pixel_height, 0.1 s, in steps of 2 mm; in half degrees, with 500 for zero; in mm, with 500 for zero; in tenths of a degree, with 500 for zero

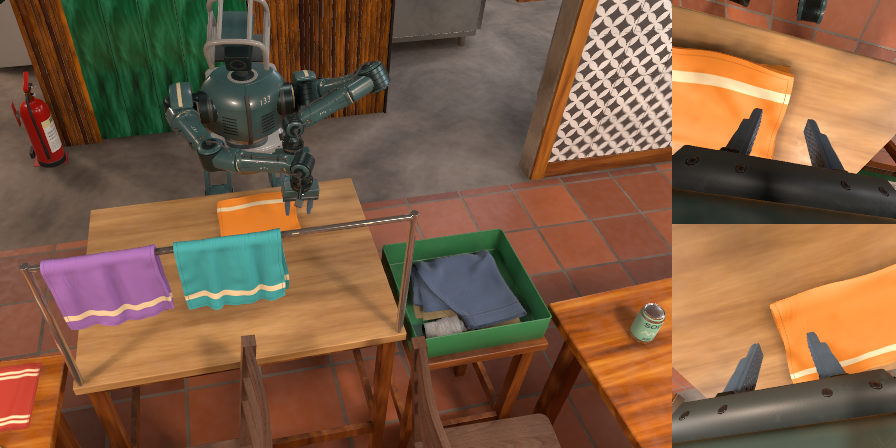R -101 1360 1480, -10 99 13, -98 -7 -20, 57. L -123 1359 1618, -2 99 -15, 98 5 20, 54. Base. Camera 2242, 1 69 72, 100 -1 0

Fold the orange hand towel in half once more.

R297209442500500500500 L292181442500500500500 B498499500
